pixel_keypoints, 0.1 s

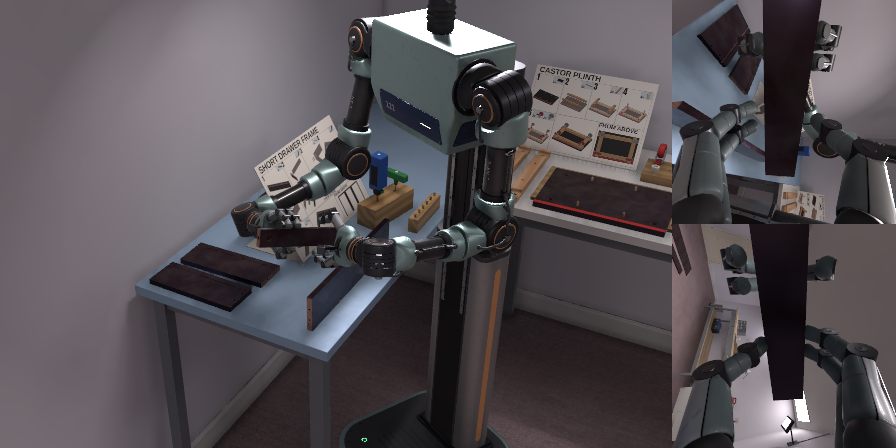R -103 30 1893, 52 18 -84, 8 -98 -16, 35, tips 0 -25 145, 12 27 146, -12 27 146. L -33 31 1915, -52 -17 84, 7 -99 -16, 58, tips 0 38 145, 12 -37 147, -12 -37 146. Base. Camera 1270, 0 -86 -51

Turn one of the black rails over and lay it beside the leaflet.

R431504500454530499455505500t500538479i500467487m500467486 L513533500486491500484545501t500502500i500498500m500498500 B500500500
